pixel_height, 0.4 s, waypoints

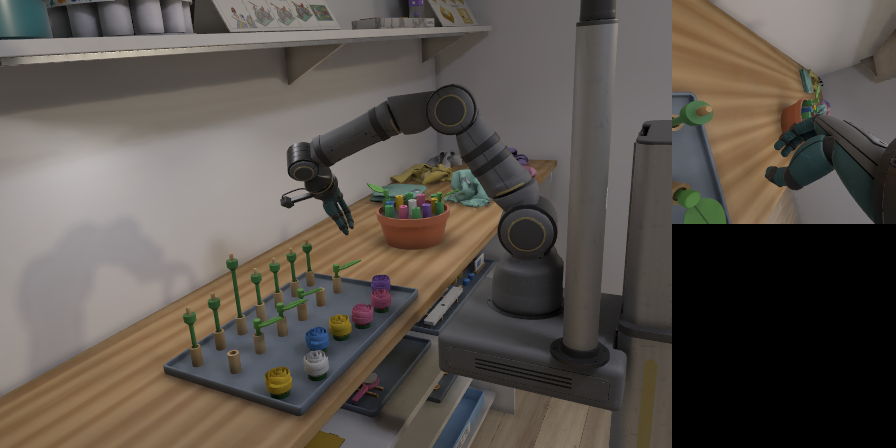R -8 388 1210, 36 93 -7, 19 -1 98, 23, tips 12 21 104, 20 57 105, 6 57 105. Base. Camera 524, -2 30 95, 100 8 0

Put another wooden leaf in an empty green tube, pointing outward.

R333245117499498496501t500499500i500500500m500500500 B500500500
